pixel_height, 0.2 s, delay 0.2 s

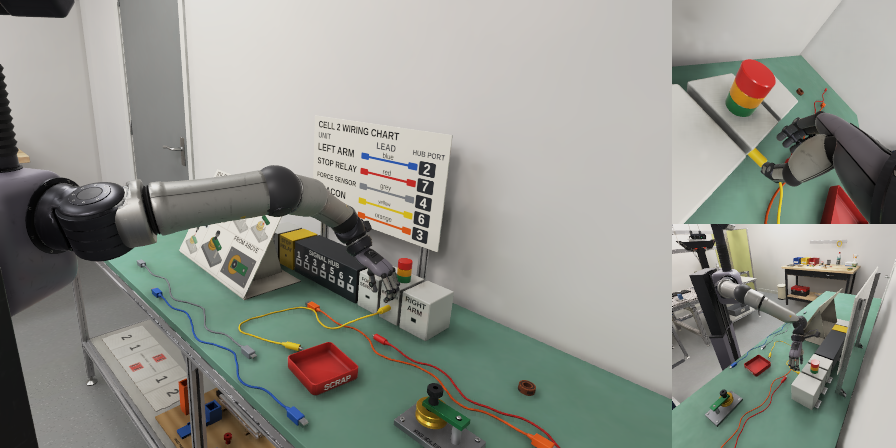R 135 492 969, 13 98 12, 76 -2 -65, 35, tips 13 16 104, 18 63 105, 3 63 105, -10 64 102. Base. Camera 585, 1 32 95, 100 -4 0

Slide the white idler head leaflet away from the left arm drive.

R372251183504476487501t500500500i500500500m500500500r500500500 B500500500
